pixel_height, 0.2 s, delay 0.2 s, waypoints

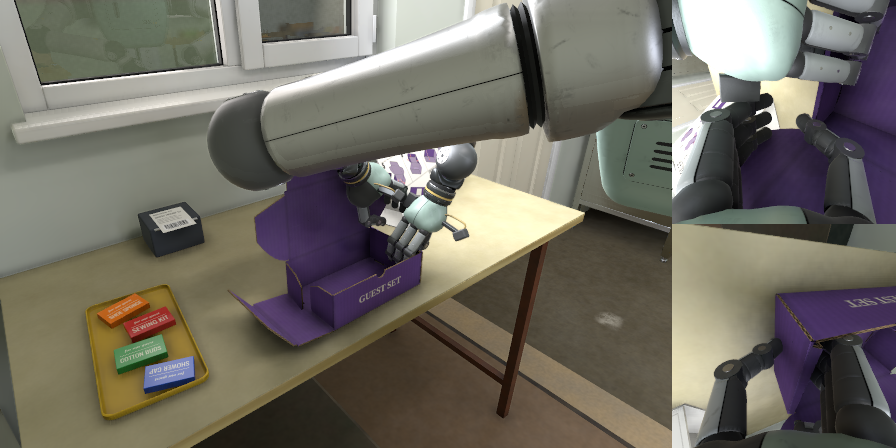R 135 504 799, -39 92 -7, -64 -33 -70, 4, tips 0 -9 142, 23 14 144, 0 12 145, -23 10 146. L 103 417 858, 46 76 46, -62 64 -45, 28, tips 0 24 145, 23 -21 147, 0 -22 147, -23 -21 146. Base. Camera 544, -1 46 89, 100 2 0

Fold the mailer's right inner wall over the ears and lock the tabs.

R403259040500501501497t500513495i500487494m500489495r500485493 L388210126501497498484t500492499i500505499m500505499r500505499 B500500500
